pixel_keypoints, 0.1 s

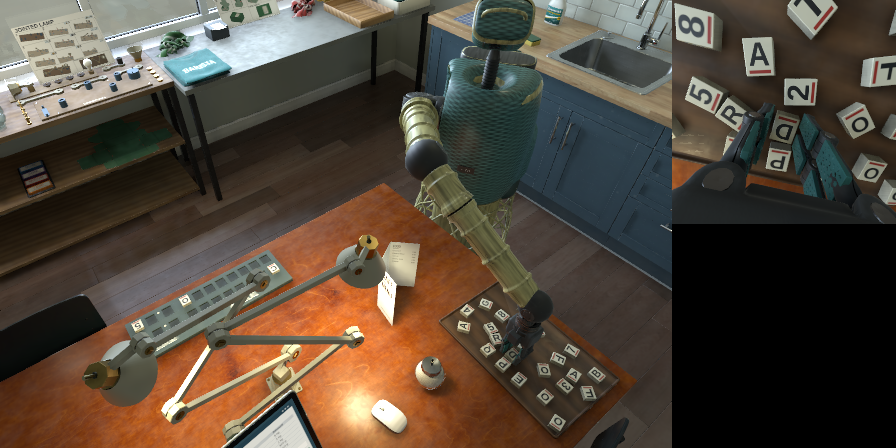R 531 378 1391, 3 71 71, 56 58 -60, 36. Base. Camera 1301, -3 -71 -71

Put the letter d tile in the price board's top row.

R686655500672681496680694504 B500500500
